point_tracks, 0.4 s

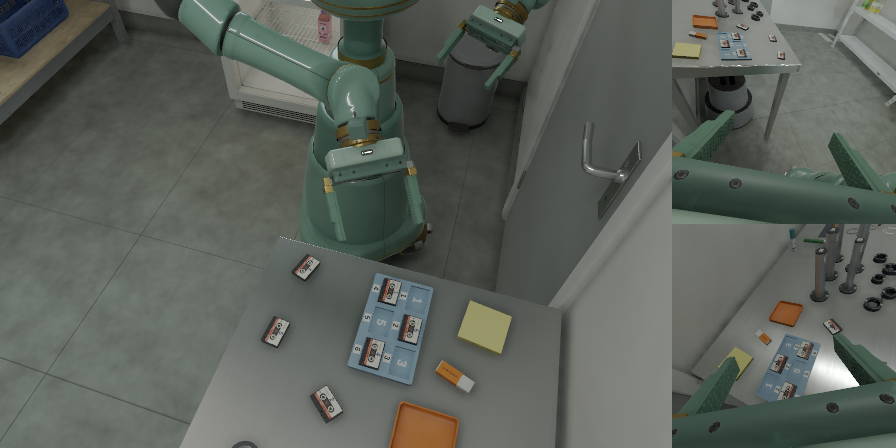R 65 1 739, 22 98 -3, -97 21 -15, 110. L 264 -315 1004, -62 78 6, -70 -59 40, 110. Camera 1610, -1 -60 -80
0: (360.7, 146.0, 0.742)
1: (419.0, 214.6, 0.749)
2: (336.5, 233.0, 0.729)
10: (502.5, 20.7, 0.996)
11: (439.7, 53.9, 1.030)
12: (491.3, 83.3, 0.977)

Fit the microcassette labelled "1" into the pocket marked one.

0: (360.9, 146.1, 0.742)
1: (419.1, 214.7, 0.749)
2: (336.6, 233.1, 0.729)
10: (497.8, 37.9, 1.028)
11: (437.0, 69.7, 1.061)
12: (486.9, 98.9, 1.009)
